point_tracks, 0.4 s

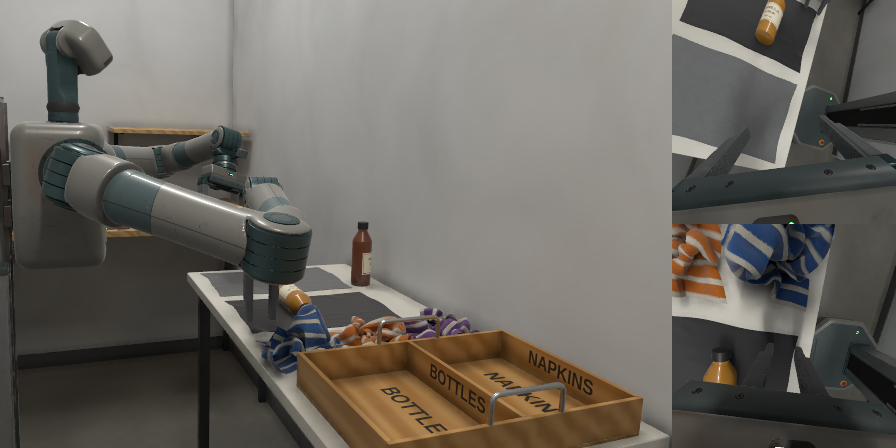R -161 193 1373, -4 99 16, -93 2 -37, 38. L -308 14 1743, 0 97 -26, -63 -20 -75, 128. Base. Camera 445, 4 -99 -16
0: (260.7, 258.2, 1.354)
1: (272.9, 312.1, 1.384)
2: (246.3, 314.2, 1.362)
10: (223.2, 186.1, 1.773)
11: (199.7, 222.9, 1.687)
12: (241.6, 233.3, 1.798)
base: (0.000, 0.000, 0.000)

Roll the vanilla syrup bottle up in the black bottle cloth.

0: (260.7, 257.9, 1.354)
1: (272.9, 311.9, 1.384)
2: (246.3, 313.9, 1.362)
10: (226.1, 183.9, 1.719)
11: (198.0, 226.2, 1.663)
12: (248.4, 230.7, 1.750)
base: (0.000, 0.000, 0.001)
